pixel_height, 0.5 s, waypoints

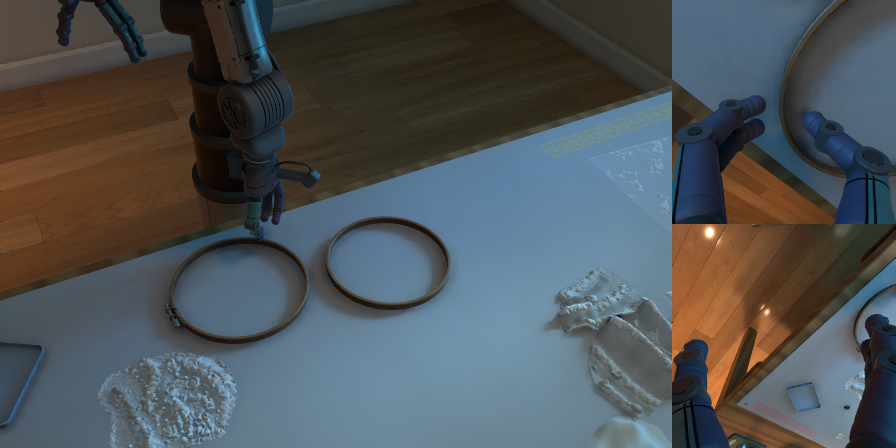R -271 404 751, 0 100 0, 95 0 -32, 83, tips 0 -50 96, 8 49 97, -8 49 97. L -85 588 645, -1 100 -2, -33 -2 -94, 21, tips 0 16 96, 8 -15 97, -8 -16 97. Camera 625, 0 67 74, 100 0 0

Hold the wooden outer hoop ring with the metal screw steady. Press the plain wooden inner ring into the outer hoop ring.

R103051215499495499500t500503500i500497500m500497500 L269217048500502500501t500500500i500500500m500500500
